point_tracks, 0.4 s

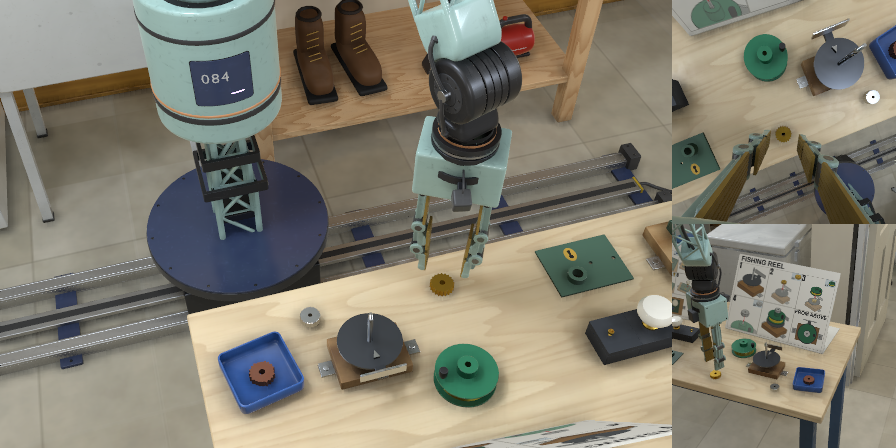R 169 50 1259, -1 67 75, -97 -18 15, 53. Camera 1052, -1 -67 -75
0: (453.7, 201.8, 1.170)
1: (468.5, 259.8, 1.254)
2: (421.3, 250.8, 1.265)

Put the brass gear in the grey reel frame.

0: (451.9, 208.5, 1.180)
1: (468.0, 265.2, 1.263)
2: (421.0, 256.8, 1.275)
